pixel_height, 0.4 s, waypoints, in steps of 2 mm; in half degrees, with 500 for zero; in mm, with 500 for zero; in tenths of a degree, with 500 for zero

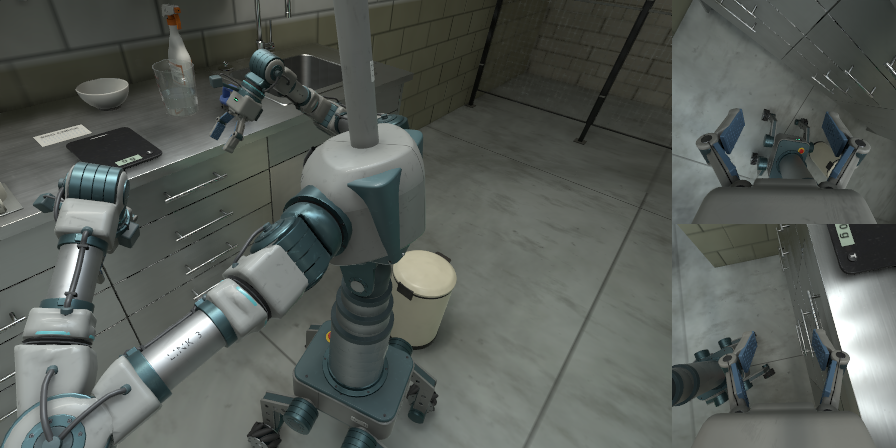R -269 466 884, -53 75 -40, -61 -1 79, 71. L -393 517 516, -32 90 30, 20 -24 95, 96. Base. Camera 1441, 3 63 77, 100 -5 0

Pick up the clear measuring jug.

R211108508503498496484 L113254462500500500500
